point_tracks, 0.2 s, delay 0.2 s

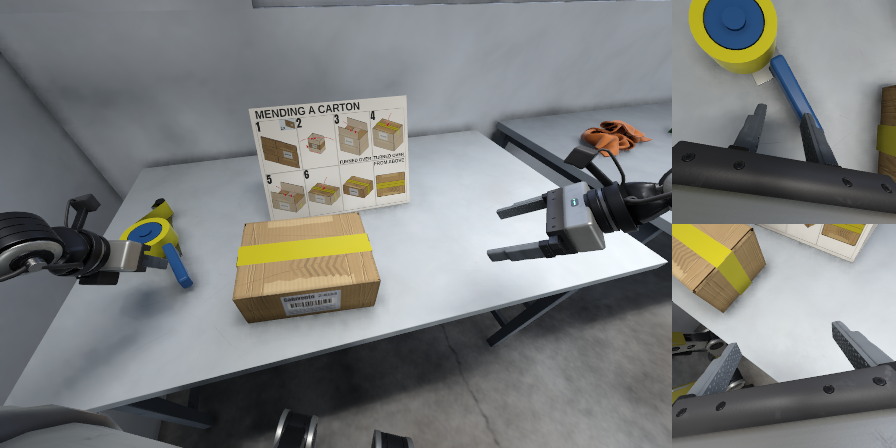R 301 15 435, -56 26 78, 53 -61 59, 110. L -383 82 489, 0 28 96, 100 -1 0, 42. Base. Head 10 46. Camera 489, 0 -70 -72
0: (593.6, 211.3, 0.341)
1: (495.6, 255.8, 0.397)
2: (504.7, 210.5, 0.473)
10: (89.8, 253.9, 0.374)
11: (162.7, 262.8, 0.489)
12: (132.4, 263.0, 0.489)
base: (0.000, 0.000, 0.000)
head: (0.178, 0.798)

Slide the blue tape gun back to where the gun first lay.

0: (593.0, 210.6, 0.341)
1: (495.1, 255.2, 0.397)
2: (504.3, 210.0, 0.473)
10: (46.3, 280.3, 0.341)
11: (133.9, 282.4, 0.457)
12: (100.0, 284.8, 0.454)
base: (0.017, 0.000, -0.068)
